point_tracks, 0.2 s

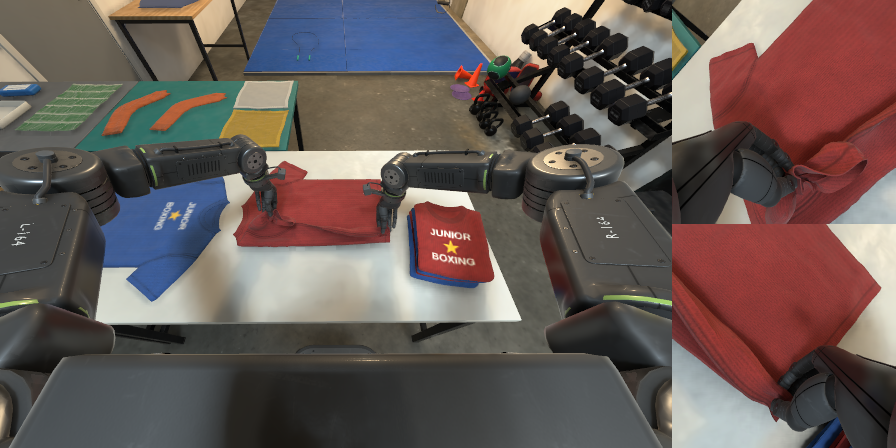R 141 19 679, 1 97 23, -2 -23 97, 1, tips 13 35 102, 18 49 105, 3 49 104, -11 46 103, -23 47 91. L -196 -34 675, -1 93 36, -1 36 -93, 0, tips 13 -35 103, 18 -47 105, 4 -48 104, -11 -44 102, -23 -45 92. Base. Head 0 57. Camera 623, 0 -55 -84
0: (383.0, 189.3, 0.652)
1: (382.4, 230.0, 0.669)
2: (380.8, 228.2, 0.690)
3: (0.013, 0.035, 0.102)
4: (0.018, 0.049, 0.105)
5: (0.003, 0.049, 0.104)
6: (-0.011, 0.046, 0.103)
7: (-0.023, 0.047, 0.091)
10: (266.1, 171.3, 0.632)
11: (269.1, 212.8, 0.666)
12: (271.0, 210.7, 0.685)
13: (0.013, -0.035, 0.103)
14: (0.018, -0.047, 0.105)
15: (0.004, -0.048, 0.104)
16: (-0.011, -0.044, 0.102)
17: (-0.023, -0.045, 0.092)
base: (0.000, 0.000, 0.000)
head: (-0.001, 0.990)

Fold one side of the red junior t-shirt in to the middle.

0: (382.3, 189.2, 0.663)
1: (381.8, 229.5, 0.675)
2: (380.4, 228.1, 0.695)
3: (0.013, 0.040, 0.100)
4: (0.018, 0.045, 0.103)
5: (0.004, 0.048, 0.104)
6: (-0.011, 0.046, 0.102)
10: (268.4, 171.6, 0.657)
11: (270.9, 211.9, 0.686)
12: (272.7, 210.2, 0.705)
13: (0.014, -0.041, 0.101)
14: (0.017, -0.042, 0.103)
15: (0.004, -0.047, 0.103)
17: (-0.023, -0.046, 0.092)
